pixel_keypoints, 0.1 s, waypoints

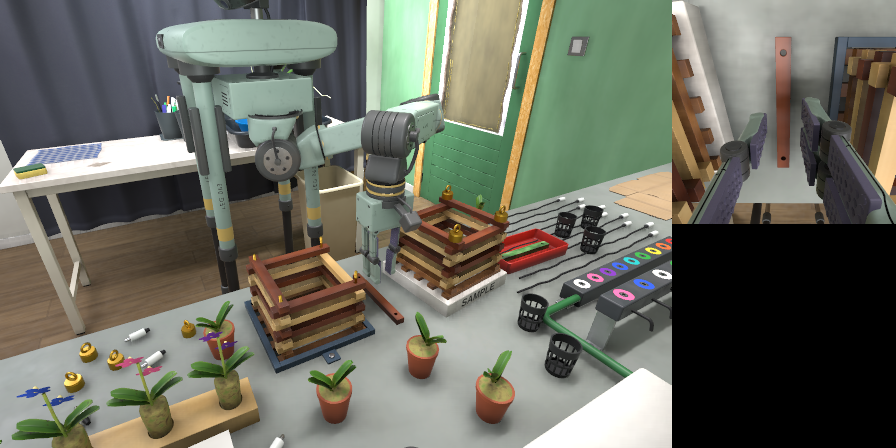R 84 79 687, 1 89 46, -89 22 -40, 28. Base. Camera 471, -1 -89 -46

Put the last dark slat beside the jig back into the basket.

R546491517555572515533582516 B500500500
